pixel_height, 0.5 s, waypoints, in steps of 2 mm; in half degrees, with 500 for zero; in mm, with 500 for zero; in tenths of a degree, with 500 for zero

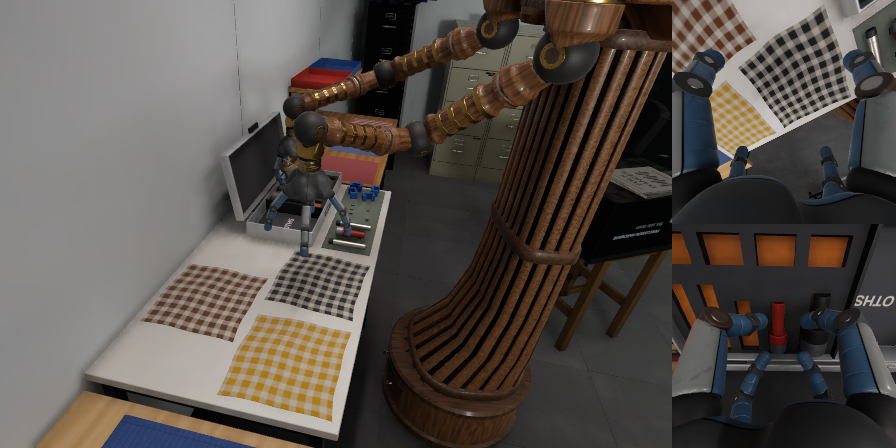R -128 714 1471, 0 100 0, -83 0 -56, 70, tips 0 -45 179, 45 0 179, 0 45 179, -45 0 178. L -43 610 952, 0 100 0, 2 0 100, 195, tips 0 110 179, 110 0 179, 0 -110 179, -110 0 179. Base. Camera 1640, 3 53 85, 100 -6 0

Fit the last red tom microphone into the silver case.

R325196466500500499499t500500500i500500500m500500500r500500500 L307227515500500500500 B500500500
